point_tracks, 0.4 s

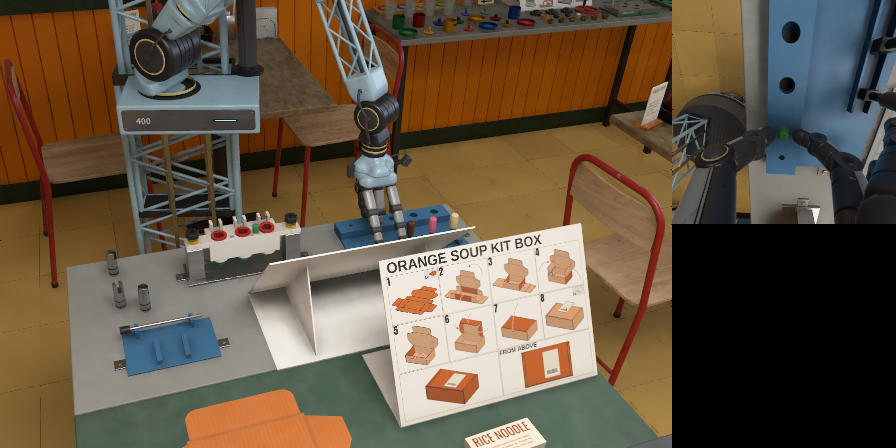R 84 -23 1742, -3 83 56, 35 53 -77, 21, tips 0 -23 176, 30 125 157, 0 21 177, -30 125 157. Base. Camera 1786, 3 -83 -55
0: (371.5, 172.0, 1.675)
1: (365.4, 209.7, 1.757)
2: (371.8, 218.3, 1.726)
3: (0.000, -0.023, 0.176)
4: (0.030, 0.125, 0.157)
5: (0.000, 0.021, 0.177)
6: (-0.030, 0.125, 0.157)
base: (0.000, 0.000, 0.000)

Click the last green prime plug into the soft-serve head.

0: (371.2, 172.0, 1.675)
1: (365.9, 210.6, 1.754)
2: (370.9, 217.4, 1.729)
3: (0.000, -0.018, 0.176)
4: (0.030, 0.124, 0.157)
5: (0.000, 0.017, 0.178)
